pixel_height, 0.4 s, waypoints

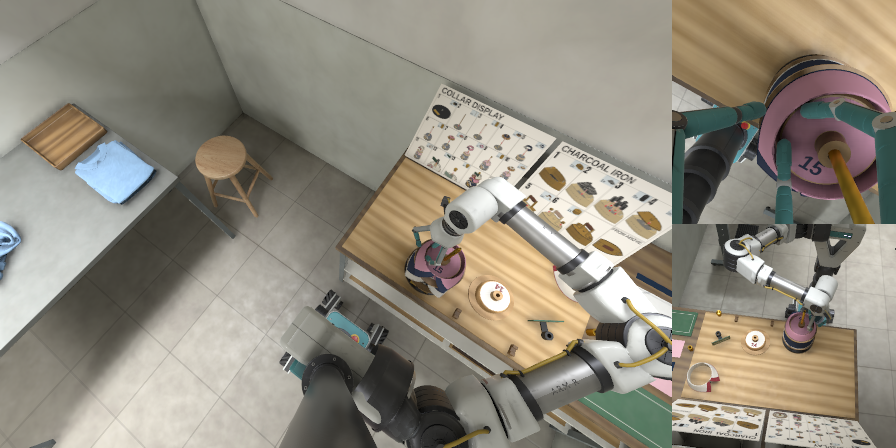R 279 851 246, -2 100 0, 84 1 -54, 38, tips 0 -27 199, 21 13 199, -21 12 199. Base. Camera 1037, 0 93 36, 100 0 0

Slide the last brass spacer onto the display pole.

R428247199500500500504t500498500i502501500m498501500
